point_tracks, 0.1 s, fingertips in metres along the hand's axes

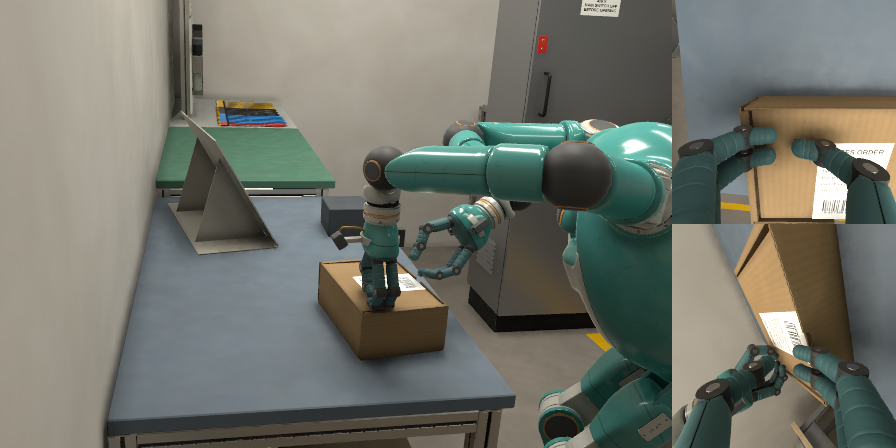R 158 70 1249, -79 56 -23, 54 83 15, 19, tips 0 -19 146, 12 18 147, -12 18 146. L 65 134 1160, -6 95 30, -27 -31 91, 14, tips 0 16 129, 12 -15 130, -12 -15 131. Base. Camera 566, 5 -95 -31
0: (470.7, 224.4, 1.276)
1: (416.0, 252.7, 1.246)
2: (427.2, 270.1, 1.252)
3 thumb: (0.000, -0.019, 0.146)
4 index: (0.012, 0.018, 0.147)
5 middle: (-0.012, 0.018, 0.146)
10: (378.9, 234.9, 1.123)
11: (370.2, 297.7, 1.175)
12: (376.5, 305.9, 1.144)
13 thumb: (0.000, 0.016, 0.129)
14 index: (0.012, -0.015, 0.130)
15 middle: (-0.012, -0.015, 0.131)
base: (0.000, 0.000, 0.000)

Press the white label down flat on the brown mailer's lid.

0: (462.8, 211.9, 1.268)
1: (413.9, 252.0, 1.242)
2: (428.1, 266.5, 1.251)
4 index: (0.012, 0.017, 0.146)
10: (378.7, 239.2, 1.125)
11: (370.3, 301.2, 1.180)
12: (377.8, 310.8, 1.144)
13 thumb: (0.000, 0.020, 0.131)
14 index: (0.012, -0.018, 0.134)
15 middle: (-0.012, -0.016, 0.132)
